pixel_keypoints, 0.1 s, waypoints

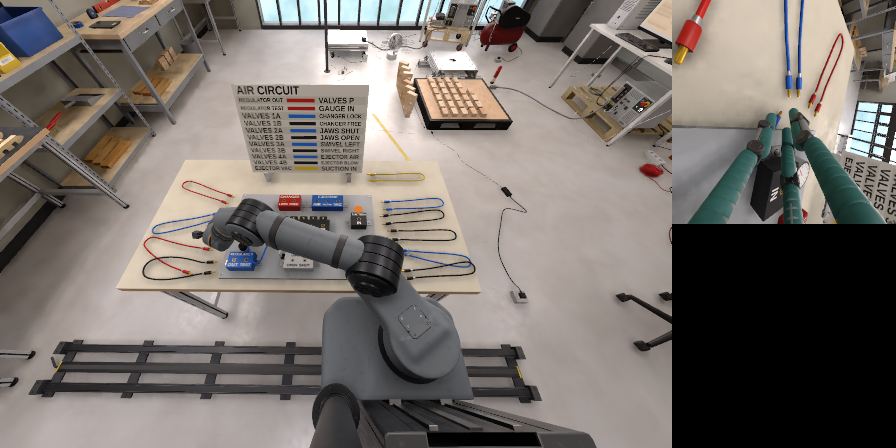R -459 -12 949, -37 -17 92, -76 -52 -40, 24. Base. Head 0 57. Camera 817, 0 -54 -84

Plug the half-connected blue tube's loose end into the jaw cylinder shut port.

R390502502396498502387490502 B500500500
